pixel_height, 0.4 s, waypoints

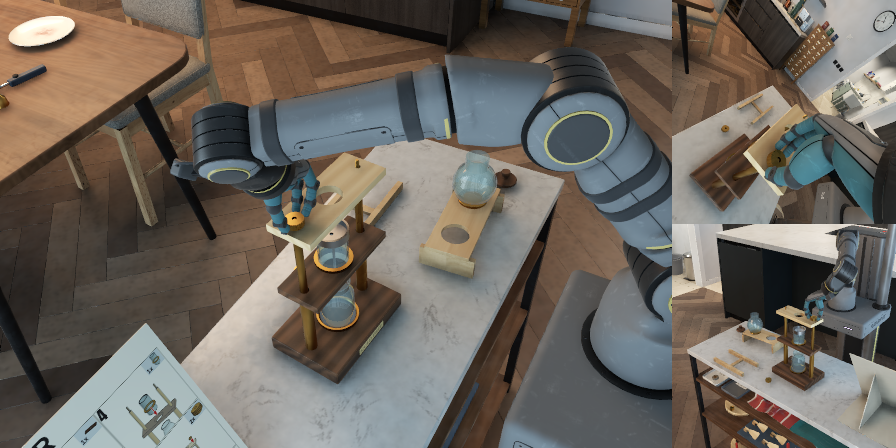R -86 538 586, 0 100 0, 47 0 88, 26, tips 12 20 105, 18 58 106, 3 57 105. Base. Camera 843, -4 69 73, 100 5 0

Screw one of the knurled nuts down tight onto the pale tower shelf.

R291213309500379500508t501496500i500504499m500505500 B500500500
